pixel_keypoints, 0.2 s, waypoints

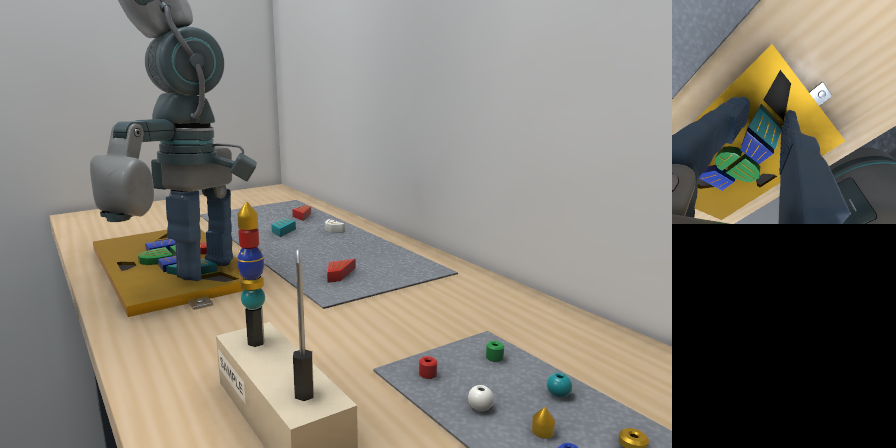R -180 56 705, -2 98 22, -45 19 -87, 43. Base. Camera 269, -2 -96 -28

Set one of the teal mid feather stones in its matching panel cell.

R351415496372548499335569492 B500500500
